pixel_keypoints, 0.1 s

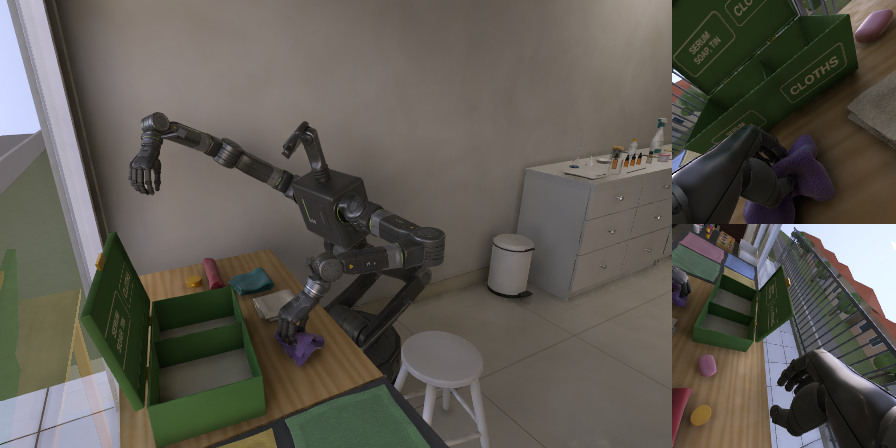R -599 -115 1317, 2 94 35, -10 35 -93, 28, tips 15 26 124, 21 68 126, 4 68 125, -13 69 122, -28 71 109. L -117 311 1122, 1 94 35, 89 -17 42, 13, tips 16 -35 123, 21 -64 125, 4 -63 125, -13 -61 122, -28 -60 109. Base. Camera 1419, -1 -94 -35

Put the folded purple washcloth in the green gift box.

R311392500323443504313451497t500500500i500500500m500500500r500500500l500500500 L455603495461656493454660498t503474489i499517494m501507497r501503499l500501500 B500500500
